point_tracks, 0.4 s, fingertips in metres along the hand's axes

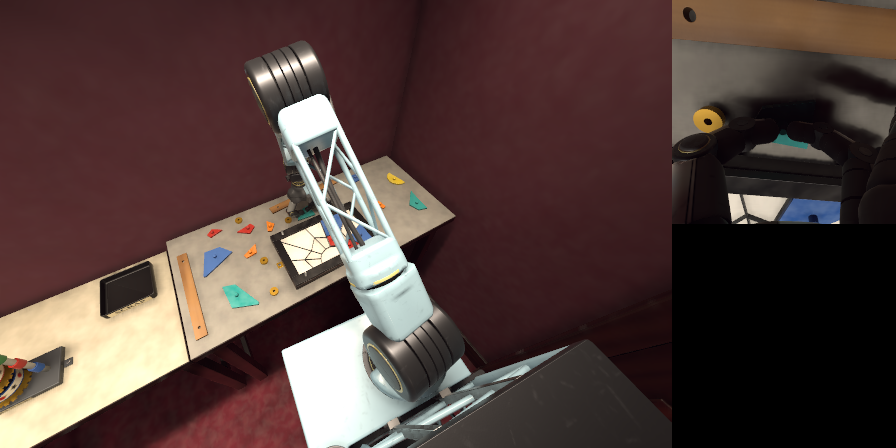R -136 -53 1114, 1 60 80, 80 -49 35, 7, tips 0 -18 157, 30 122 160, 0 13 159, -30 121 160. Base. Head -24 52. Camera 1705, 0 -62 -79
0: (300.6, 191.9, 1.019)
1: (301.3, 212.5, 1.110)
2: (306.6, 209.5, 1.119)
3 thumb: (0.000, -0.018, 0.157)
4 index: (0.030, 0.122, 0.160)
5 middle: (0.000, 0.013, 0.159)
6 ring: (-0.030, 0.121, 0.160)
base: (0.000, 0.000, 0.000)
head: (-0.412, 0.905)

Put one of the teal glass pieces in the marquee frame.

0: (301.2, 187.5, 0.979)
1: (302.7, 209.0, 1.071)
2: (306.2, 206.3, 1.079)
3 thumb: (0.000, -0.004, 0.150)
4 index: (0.030, 0.110, 0.169)
5 middle: (0.000, -0.009, 0.146)
6 ring: (-0.030, 0.109, 0.169)
